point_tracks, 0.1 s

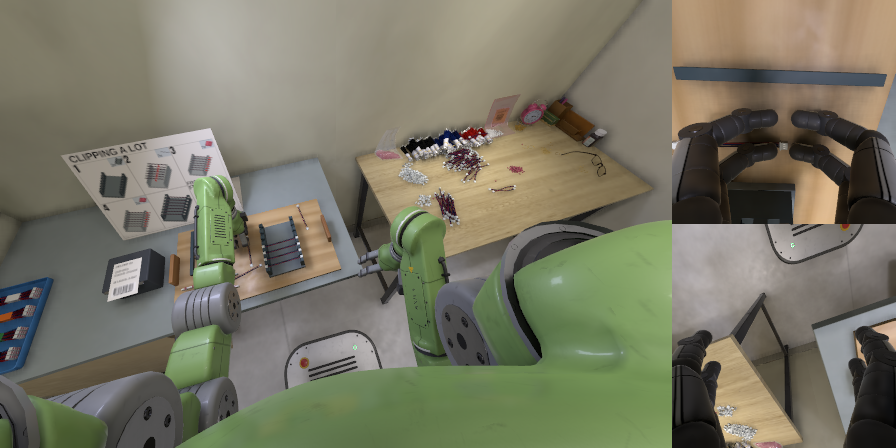R 148 126 631, 0 45 90, -100 -3 2, 126, tips 18 -79 144, 18 78 144, -18 78 144, -18 -78 144. L -335 53 797, -6 55 83, -32 -80 51, 11, tips 18 13 130, 18 -13 130, -18 -14 130, -18 13 130. Base. Camera 714, 0 -53 -85
0: (398.3, 254.2, 0.523)
1: (413.7, 268.7, 0.630)
2: (361.6, 267.0, 0.632)
3: (0.018, -0.079, 0.144)
4: (0.018, 0.078, 0.144)
5: (-0.018, 0.078, 0.144)
6: (-0.018, -0.078, 0.144)
10: (229.5, 218.9, 0.697)
11: (240.5, 234.3, 0.805)
12: (241.4, 241.5, 0.789)
13: (0.018, 0.013, 0.130)
14: (0.018, -0.013, 0.130)
15: (-0.018, -0.014, 0.130)
16: (-0.018, 0.013, 0.130)
base: (0.000, 0.000, 0.000)

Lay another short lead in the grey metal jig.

0: (398.3, 254.2, 0.523)
1: (413.7, 268.7, 0.630)
2: (361.7, 267.0, 0.632)
4: (0.018, 0.079, 0.144)
5: (-0.018, 0.079, 0.144)
6: (-0.018, -0.079, 0.144)
10: (229.6, 218.9, 0.697)
11: (240.6, 235.5, 0.802)
12: (241.2, 240.3, 0.792)
13: (0.018, 0.008, 0.130)
14: (0.018, -0.009, 0.130)
15: (-0.018, -0.009, 0.130)
16: (-0.018, 0.009, 0.130)
